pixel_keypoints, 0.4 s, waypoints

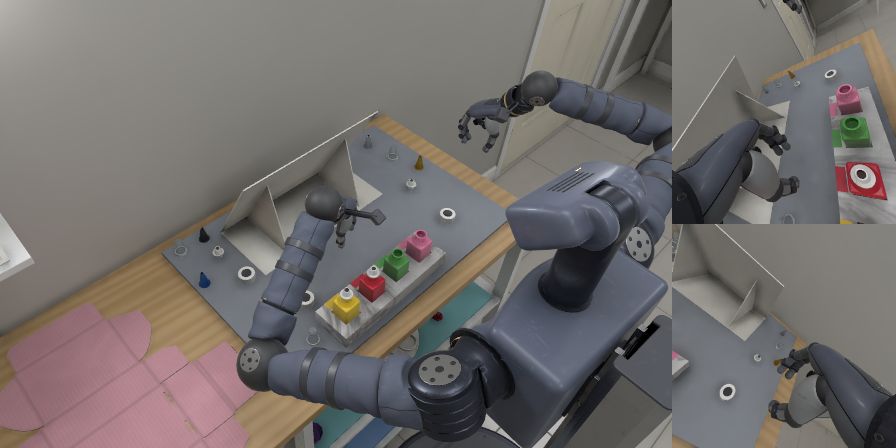R 341 -199 1363, 0 67 74, -71 -52 47, 41, tips 15 19 124, 24 75 126, 6 75 126, -10 40 66, -21 39 59. L 20 22 1268, 0 67 74, -26 72 -65, 40, tips 15 -19 125, 23 -74 126, 6 -74 125, -10 -40 66, -21 -39 59. Base. Camera 1985, 1 -67 -74

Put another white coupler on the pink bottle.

R650315500652386499628367502t500499500m500500500r500500499l500500500 L510456501506524503512500499t500500500i500500500m500500500r500500500l500500500 B500500391
